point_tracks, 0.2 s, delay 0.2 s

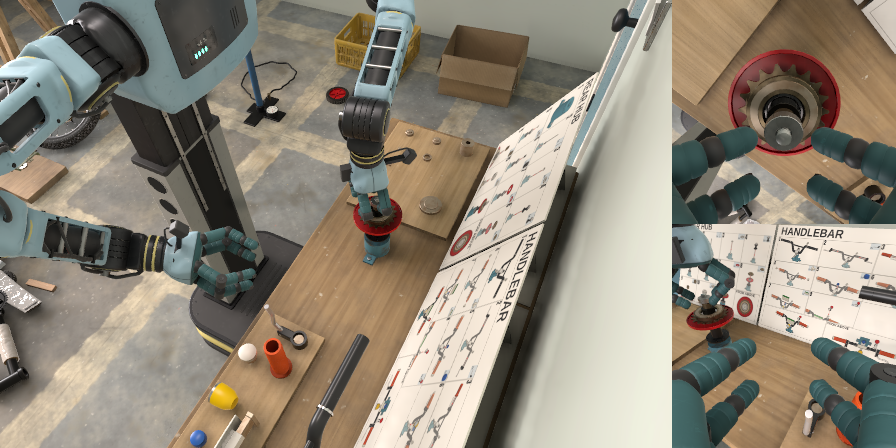R -151 69 832, 97 13 21, 2 80 -60, 39, tips 19 -28 131, 19 28 131, -19 28 131, -19 -28 131. L 63 -36 966, 7 61 79, 24 76 -60, 32, tips 19 24 109, 19 -24 109, -19 -24 109, -19 23 109. Base. Camera 905, -7 -60 -80
0: (173.2, 255.0, 0.807)
1: (248.0, 249.0, 0.850)
2: (244.9, 278.6, 0.814)
3: (0.019, -0.028, 0.131)
4: (0.019, 0.028, 0.131)
5: (-0.019, 0.028, 0.131)
6: (-0.019, -0.028, 0.131)
10: (366.2, 161.9, 0.871)
11: (370.8, 214.5, 0.951)
12: (363.4, 195.2, 0.982)
13: (0.019, 0.024, 0.109)
14: (0.019, -0.024, 0.109)
15: (-0.019, -0.024, 0.109)
16: (-0.019, 0.023, 0.109)
base: (0.000, 0.000, 0.000)

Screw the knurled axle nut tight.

0: (173.4, 255.0, 0.807)
1: (248.1, 249.1, 0.850)
2: (245.0, 278.6, 0.814)
6: (-0.019, -0.029, 0.131)
10: (373.5, 166.9, 0.863)
11: (386.6, 212.1, 0.952)
12: (360.8, 207.3, 0.964)
16: (-0.019, 0.024, 0.109)
